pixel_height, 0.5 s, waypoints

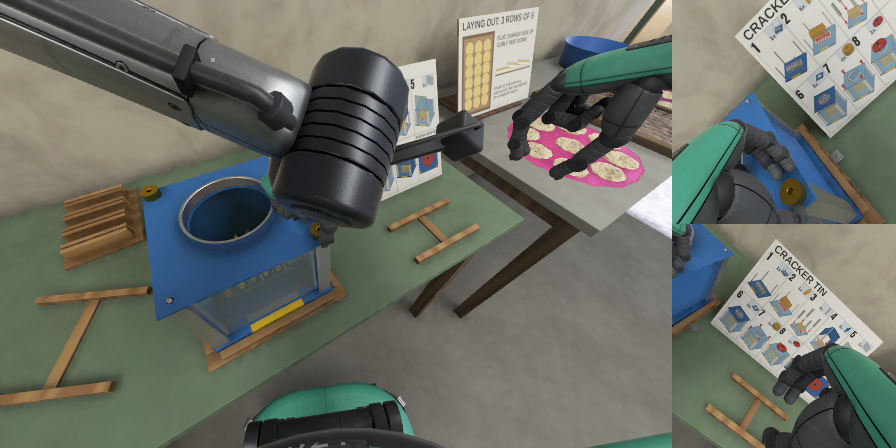R 253 173 244, 0 100 0, -58 0 81, 31, tips 15 24 124, 23 70 125, 7 70 125, -10 40 66, -22 39 59. L -20 262 205, 0 100 1, 37 1 -93, 32, tips 15 -23 125, 24 -70 125, 6 -70 125, -10 -42 64, -21 -38 55. Base. Head -7 42. Camera 474, 2 78 62, 100 -2 0

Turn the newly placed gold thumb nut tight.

R541157301t500500500r500500500l500500499 L318226211500501500491t500494500i500504500m500504500r500501503l500499505 B500500500 E500499
